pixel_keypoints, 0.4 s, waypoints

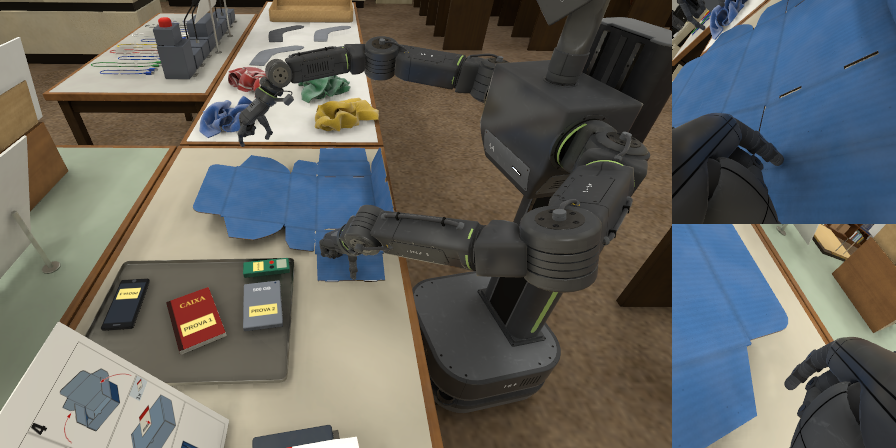R -237 -245 1144, 0 76 65, -87 32 -37, 42, tips 13 3 99, 13 78 103, 5 36 63, -9 34 55, -18 33 50. L 12 84 870, -2 75 66, 54 56 -62, 53, tips 12 7 104, 12 -80 106, 5 -37 58, -8 -34 51, -18 -34 46. Base. Camera 642, 1 -76 -65

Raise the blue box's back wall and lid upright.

R412347533425399529409404532t500508492i500491490m500500500r500500500l500499500 L506504511513577514497548508t500496501i500499500m500500502r500500502l500501502 B500500500
